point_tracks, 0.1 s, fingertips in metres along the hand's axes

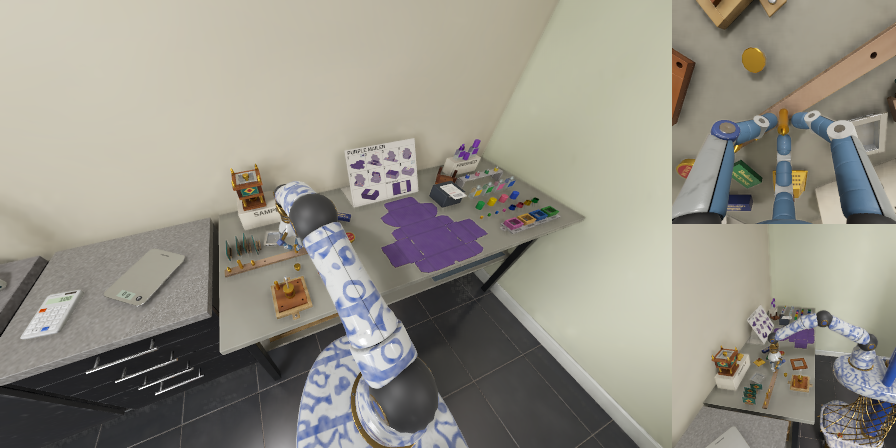R -167 87 910, 0 72 69, -71 -49 51, 21, tips 0 -18 147, 16 9 146, -16 9 147. Base. Camera 759, 0 -71 -70
0: (289.8, 223.1, 0.827)
1: (297.1, 247.1, 0.900)
2: (291.0, 241.7, 0.921)
3 thumb: (0.000, -0.018, 0.147)
4 index: (0.016, 0.009, 0.146)
5 middle: (-0.016, 0.009, 0.147)
base: (0.000, 0.000, 0.000)

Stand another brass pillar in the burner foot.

0: (290.4, 224.6, 0.832)
1: (297.0, 247.8, 0.907)
2: (292.0, 243.5, 0.924)
3 thumb: (0.000, -0.013, 0.147)
4 index: (0.012, 0.007, 0.146)
5 middle: (-0.012, 0.007, 0.147)
